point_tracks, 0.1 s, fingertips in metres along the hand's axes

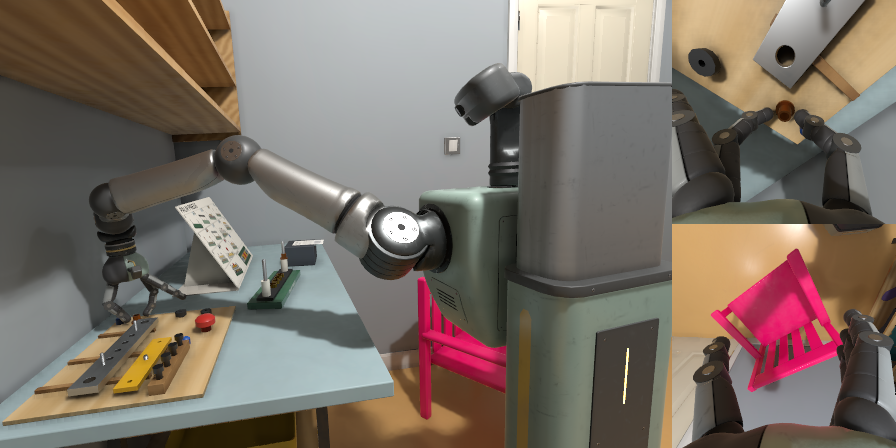R 636 -17 1199, 6 99 15, -96 10 -26, 126, tips 0 -75 145, 23 74 147, 0 74 147, -23 74 147. L -477 212 806, 10 98 19, -74 20 -64, 24, tips 0 22 145, 23 -103 129, 0 -20 147, -23 -102 129. Base. Camera 338, -6 -99 -15
0: (514.9, 184.1, 1.181)
1: (530.8, 216.2, 1.218)
2: (496.8, 220.0, 1.180)
3 thumb: (0.000, -0.075, 0.145)
4 index: (0.023, 0.074, 0.147)
5 middle: (0.000, 0.074, 0.147)
6 ring: (-0.023, 0.074, 0.147)
10: (123.9, 263.8, 0.783)
11: (124.6, 315.3, 0.792)
12: (145.3, 308.4, 0.820)
13 thumb: (0.000, 0.022, 0.145)
14 index: (0.023, -0.103, 0.129)
15 middle: (0.000, -0.020, 0.147)
16 ring: (-0.023, -0.102, 0.129)
base: (0.000, 0.000, 0.000)

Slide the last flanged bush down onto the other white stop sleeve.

0: (515.0, 184.2, 1.181)
1: (530.9, 216.3, 1.218)
2: (496.9, 220.0, 1.180)
10: (124.3, 264.6, 0.784)
11: (124.9, 316.0, 0.793)
12: (145.6, 309.1, 0.821)
14 index: (0.023, -0.102, 0.130)
16 ring: (-0.023, -0.102, 0.130)
